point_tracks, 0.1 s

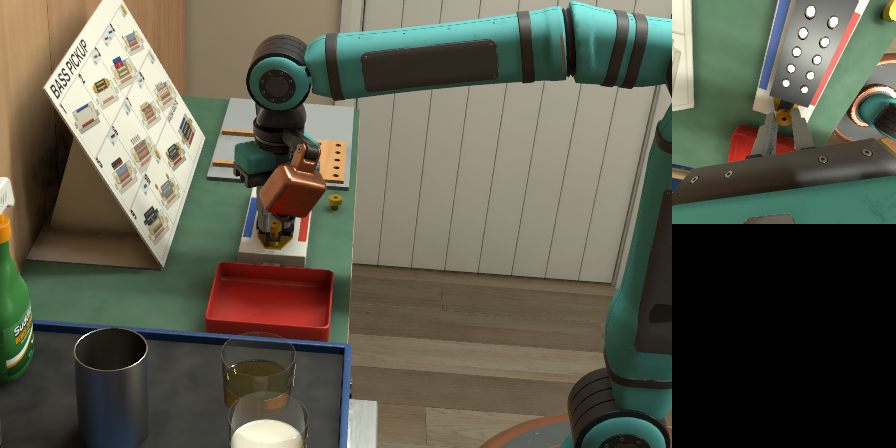R -87 -6 1585, -7 86 50, 87 -20 46, 21. Camera 858, 7 -86 -50
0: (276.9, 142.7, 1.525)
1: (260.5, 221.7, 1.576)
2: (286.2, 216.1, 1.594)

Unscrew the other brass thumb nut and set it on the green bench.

0: (277.1, 143.0, 1.524)
1: (268.9, 223.4, 1.573)
2: (278.2, 215.1, 1.595)
